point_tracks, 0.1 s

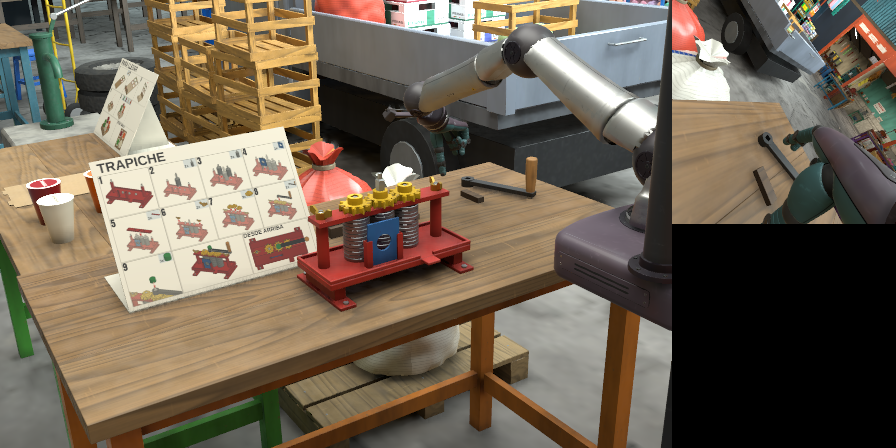R 283 -156 1958, 28 87 41, 43 -50 75, 96, tips 15 -12 123, 24 106 124, 6 107 126, -10 40 66, -22 39 60. Base. Camera 707, -5 -93 -37
0: (438.9, 114.7, 1.908)
1: (442.0, 170.1, 1.914)
2: (457.3, 149.6, 2.001)
3: (0.015, -0.012, 0.123)
4: (0.024, 0.106, 0.124)
5: (0.006, 0.107, 0.126)
6: (-0.010, 0.040, 0.066)
7: (-0.022, 0.039, 0.060)
base: (0.000, 0.000, 0.000)

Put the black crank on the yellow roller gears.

0: (466.1, 118.0, 1.950)
1: (466.1, 172.2, 1.946)
2: (485.0, 155.6, 2.031)
